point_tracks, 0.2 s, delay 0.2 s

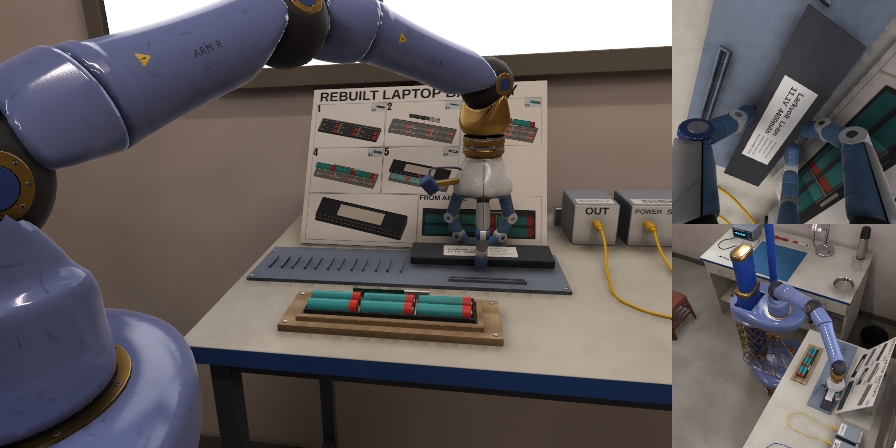R 227 38 807, 6 95 32, 22 -32 92, 48, tips 0 -45 147, 16 20 142, -16 21 142. Base. Camera 315, -5 -95 -31
0: (481.5, 173.0, 0.768)
1: (479.7, 255.4, 0.775)
2: (477.9, 239.6, 0.838)
3: (0.000, -0.045, 0.147)
4: (0.016, 0.020, 0.142)
5: (-0.016, 0.021, 0.142)
base: (0.000, 0.000, 0.000)

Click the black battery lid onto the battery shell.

0: (472.9, 143.0, 0.738)
1: (471.0, 227.4, 0.751)
2: (470.0, 216.1, 0.801)
3: (0.000, -0.025, 0.143)
4: (0.017, 0.009, 0.141)
5: (-0.016, 0.010, 0.141)
